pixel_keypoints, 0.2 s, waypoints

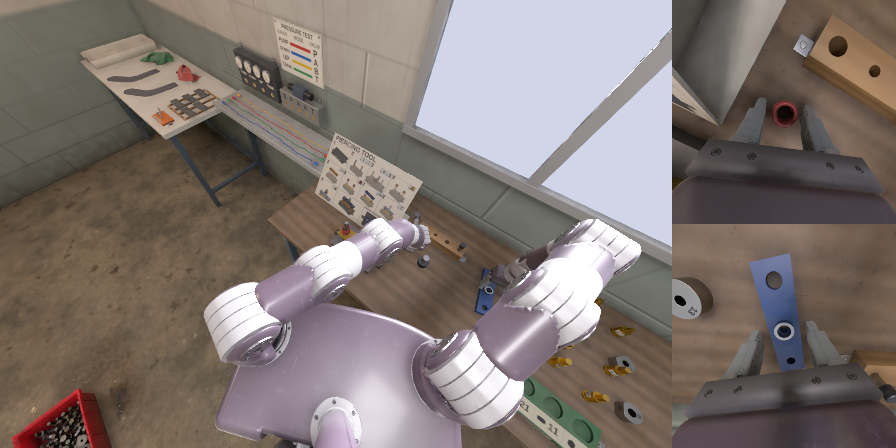R 562 232 860, 0 55 84, -88 -39 25, 60. L 301 77 992, 15 17 97, 93 32 -20, 49. Base. Camera 898, 0 -55 -84

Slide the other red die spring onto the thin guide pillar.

R675577500 L576522500575528503567524497 B500500500
